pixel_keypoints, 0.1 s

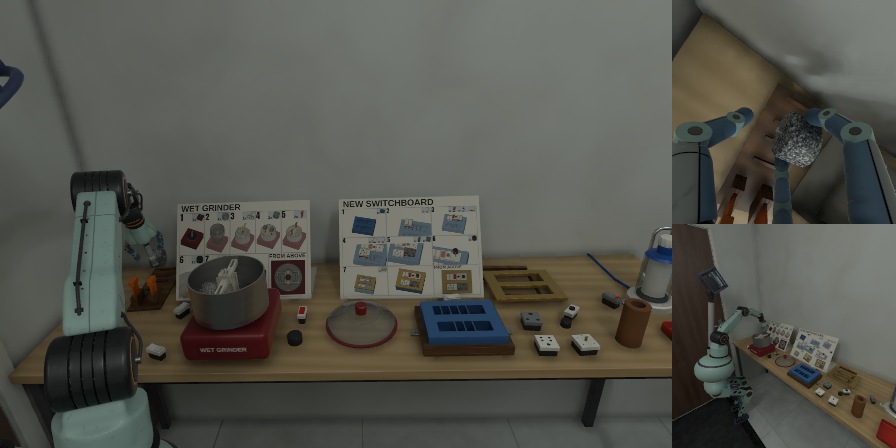R -611 104 1400, 3 72 69, 100 -8 4, 67, tips 0 -47 147, 34 17 149, -35 17 149. Base. Camera 724, -5 -91 -41

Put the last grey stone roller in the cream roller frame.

R297492465299537463322533466t500500500i489498498m512498498 B500500500
